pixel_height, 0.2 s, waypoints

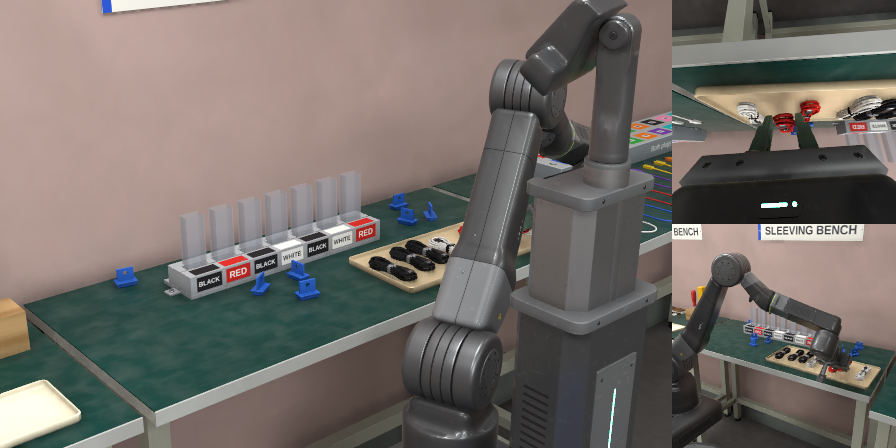R 381 691 1823, -47 65 60, -77 4 -64, 31. Base. Camera 739, 0 35 94, 100 1 0

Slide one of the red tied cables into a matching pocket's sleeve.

R498204095518457468491 B500500500
